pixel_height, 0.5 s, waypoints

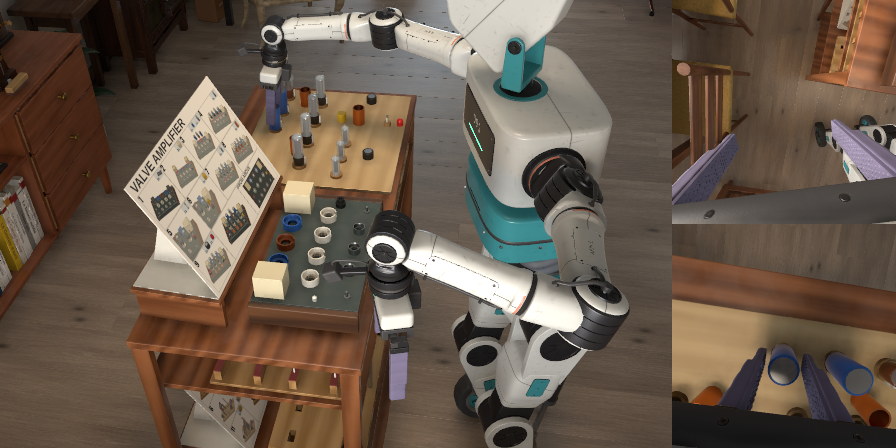R -223 1174 1851, -10 99 2, 18 0 98, 48. L 46 985 817, 0 100 0, -13 0 99, 128. Base. Camera 1233, -3 65 76, 100 4 0

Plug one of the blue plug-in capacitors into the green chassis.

R273117047500500500460 B500500500
